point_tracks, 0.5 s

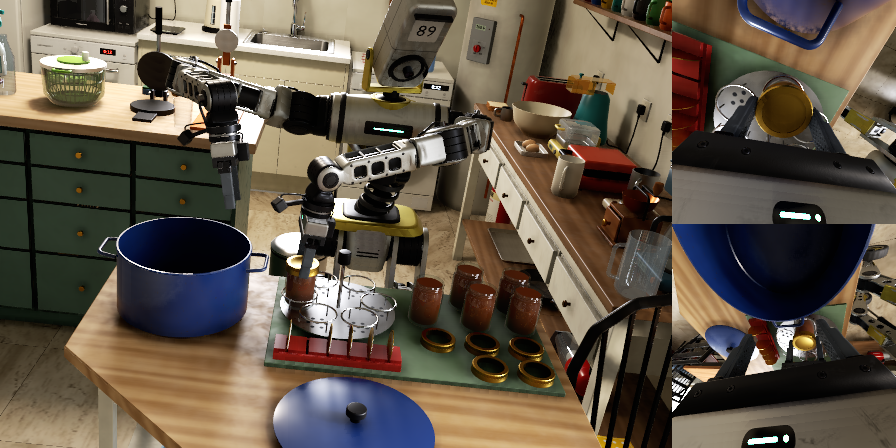R -212 -52 1504, 9 97 21, -2 -21 98, 86. L -71 86 1572, -23 90 37, -11 -40 91, 71. Base. Camera 817, 12 -91 -39
0: (224.2, 139.5, 1.479)
1: (228.5, 202.6, 1.452)
2: (234.4, 193.3, 1.556)
10: (314.6, 212.4, 1.527)
11: (300.5, 253.6, 1.613)
12: (303.6, 272.8, 1.531)
base: (0.000, 0.000, 0.000)

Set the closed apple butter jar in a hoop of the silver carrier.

0: (224.3, 139.4, 1.479)
1: (228.7, 202.3, 1.455)
2: (234.3, 193.4, 1.554)
10: (314.7, 211.3, 1.526)
11: (300.4, 251.4, 1.617)
12: (304.0, 273.1, 1.524)
